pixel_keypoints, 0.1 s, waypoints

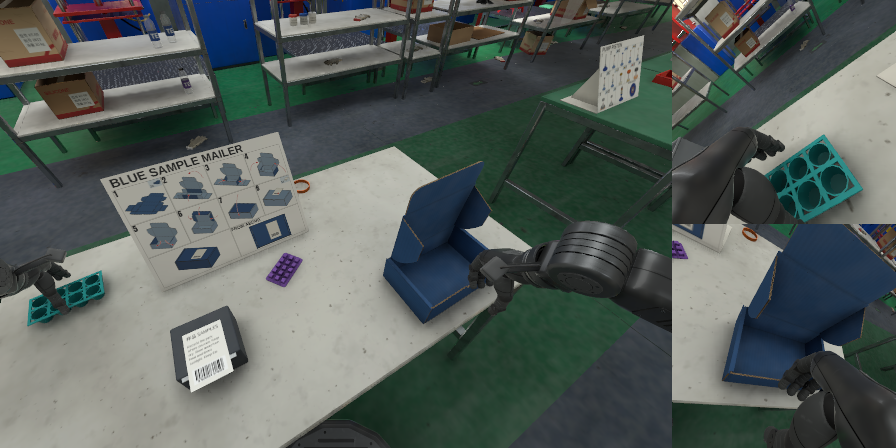R 285 137 536, 2 80 60, -9 -59 80, 46, tips 15 16 124, 21 78 125, 4 78 126, -12 78 122, -27 79 109. L -658 161 675, 0 69 72, 57 59 -56, 96, tips 15 11 123, 21 -102 125, 4 -105 125, -12 -106 121, -28 -104 103. Base. Head 0 46. Camera 1445, 0 -69 -72

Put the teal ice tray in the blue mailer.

R668535501656629496637583505t501500500i500501500m500500500r500500500l500500500 L196564525235632526235582519t500499501i500497499m500501500r500500500l500500500 B500501500 E498499
